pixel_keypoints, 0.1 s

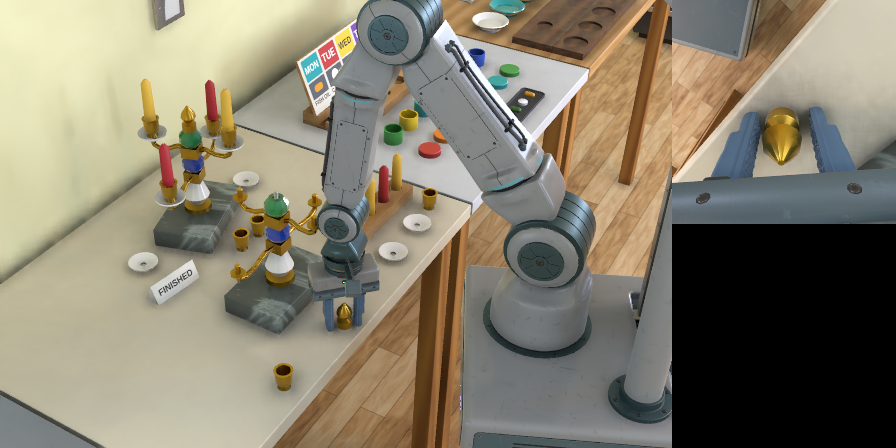R 13 164 1681, 1 80 60, -97 16 -20, 39. Base. Camera 1153, -1 -80 -60

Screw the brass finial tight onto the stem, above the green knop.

R506561500517639499496644501 B500500500
